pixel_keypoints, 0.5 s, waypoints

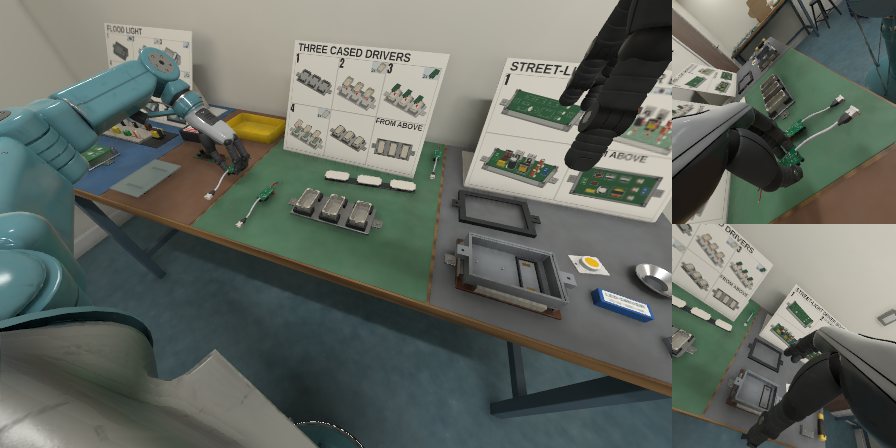R 187 -81 178, 0 67 74, 56 -61 56, 96, tips 15 -12 123, 21 106 124, 4 106 125. L -261 -141 589, 3 68 73, -96 -19 22, 20, tips 15 -29 124, 21 -64 125, 4 -64 126. Base. Camera 411, 0 -67 -74

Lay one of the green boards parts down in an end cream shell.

R914059501 L439350392445428405456430408t500497499i500501500m500502500
